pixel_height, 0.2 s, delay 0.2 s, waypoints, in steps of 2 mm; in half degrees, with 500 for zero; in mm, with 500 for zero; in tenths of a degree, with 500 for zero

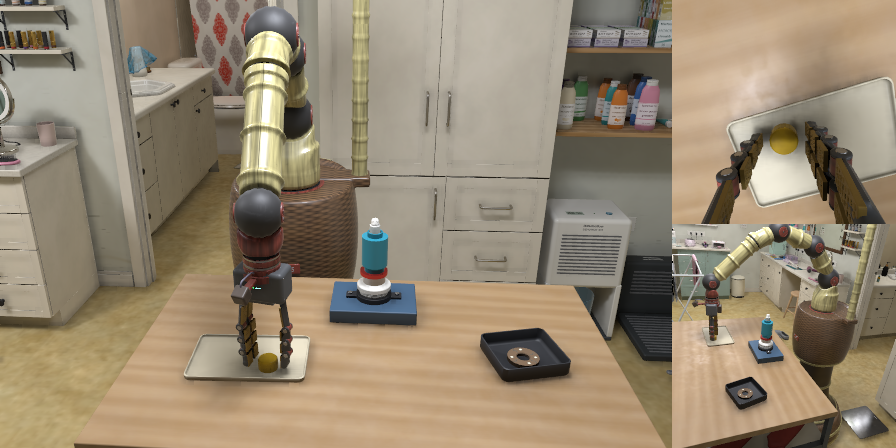R -130 650 943, 0 100 1, -96 0 29, 54. Base. Camera 1545, 0 39 92, 100 1 0

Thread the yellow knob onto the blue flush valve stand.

R267355445499499499500 B500501500
